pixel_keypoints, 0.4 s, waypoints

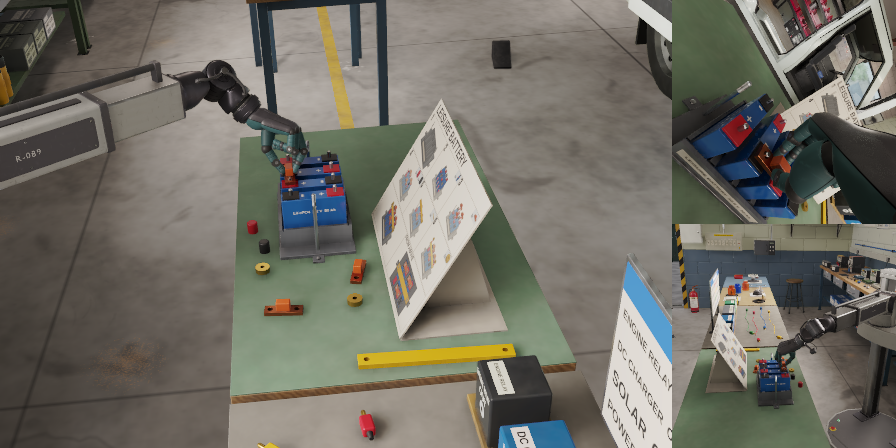R -98 -119 1710, 17 96 23, 98 -19 5, 10, tips 14 35 121, 24 60 122, 6 59 123, -8 29 65, -17 31 57. Base. Camera 949, -5 -84 -54

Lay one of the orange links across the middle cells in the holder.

R441340505448426505457423505t504524489i498488496m499486493r500500499l500499501 B500500500
